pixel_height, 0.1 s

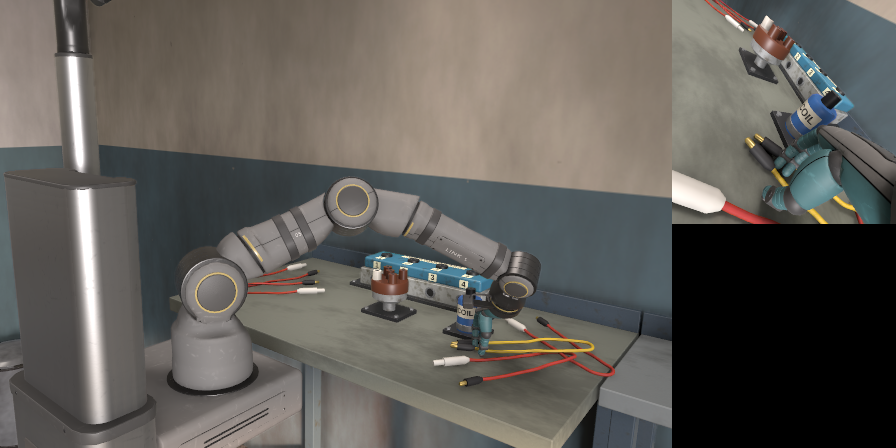R 291 448 1033, -10 99 4, 5 -3 100, 22, tips 13 22 104, 18 56 105, 3 58 105. Base. Camera 463, 0 19 98, 100 -1 0

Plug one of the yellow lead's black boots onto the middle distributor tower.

R475348013500500500498t501503499i500497499m501499500 B500500500
